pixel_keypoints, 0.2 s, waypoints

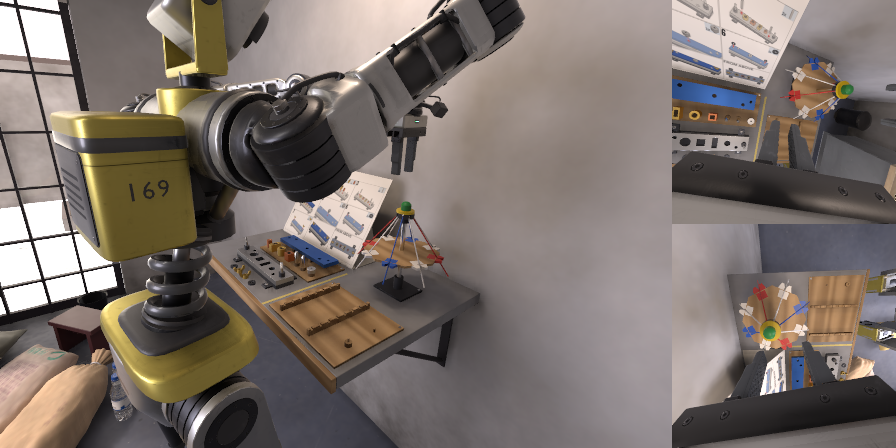R 158 -133 778, -3 95 32, -65 23 -73, 50. L -15 -160 880, 37 90 23, 58 -3 -82, 14. Base. Camera 454, 3 -95 -32

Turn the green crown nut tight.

done
